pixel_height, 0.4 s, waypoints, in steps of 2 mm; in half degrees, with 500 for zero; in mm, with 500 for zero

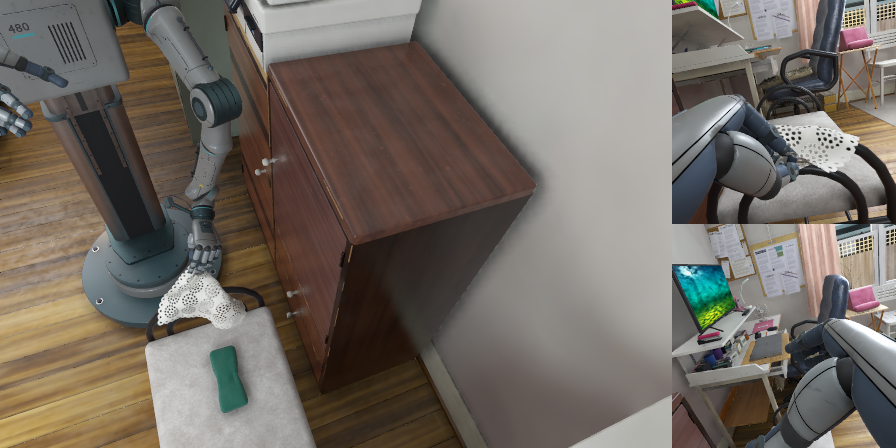R -391 449 530, 84 54 -8, 4 -21 -98, 93, tips 15 -10 122, 21 103 119, 4 105 123, -13 105 119, -28 101 98. L -292 1066 606, -24 74 -62, -53 44 73, 0, tips 15 -43 122, 21 -53 121, 4 -50 124, -12 -47 119, -27 -50 106. Camera 1645, 7 80 59, 100 -9 0

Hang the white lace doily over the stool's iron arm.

R040096598 L196278269498498501501t502484493i499508497m501507497r500499500l500500500
